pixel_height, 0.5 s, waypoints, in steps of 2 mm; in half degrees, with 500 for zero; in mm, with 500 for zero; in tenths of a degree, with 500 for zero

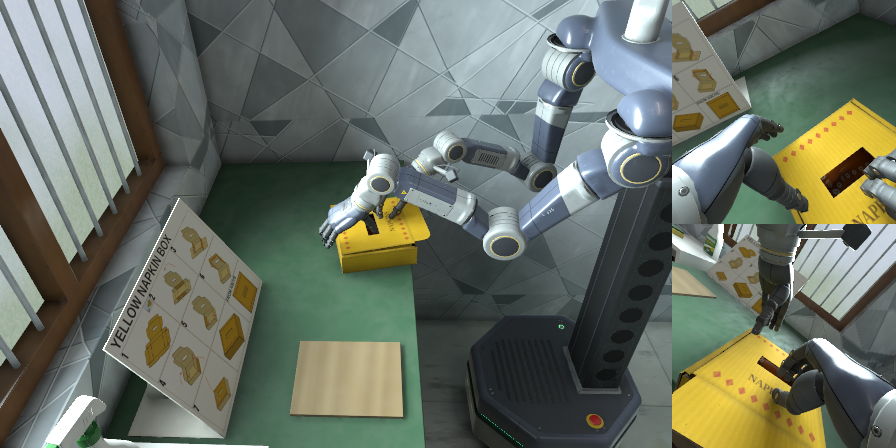R 83 848 1110, -34 93 -17, -90 -37 -22, 19, tips 15 30 124, 21 63 125, 4 64 125, -13 64 121, -28 65 109. L -12 832 1020, 17 95 25, 98 -17 -3, 96, tips 15 12 123, 21 -106 124, 4 -106 125, -12 -107 122, -27 -103 103. Base. Camera 1730, -4 62 79, 100 6 0

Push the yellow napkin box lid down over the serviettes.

R385213441500500500502t499497501i500501500m500500500r500501500l500499500 L350234443501499505500t500500500i500500500m500500500r500500500l500498499 B500500500
